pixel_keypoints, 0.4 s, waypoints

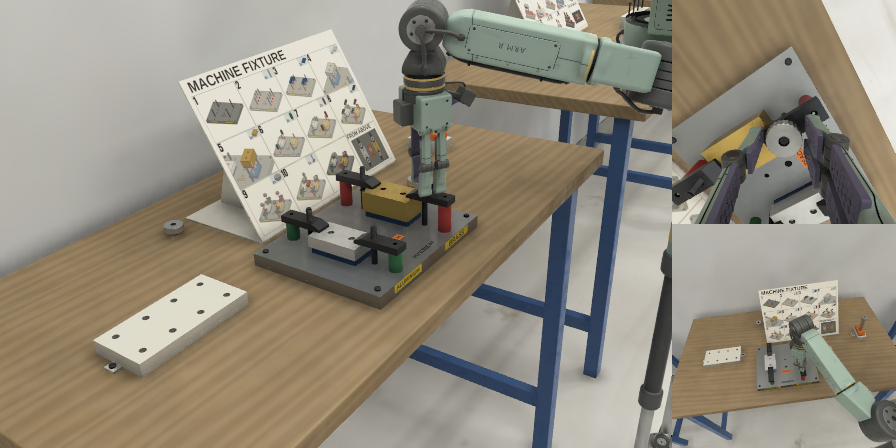R 144 -75 1172, 6 89 46, 34 41 -84, 42. Base. Camera 581, -6 -89 -45

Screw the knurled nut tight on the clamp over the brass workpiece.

R587324500570427487606433511 B500500500
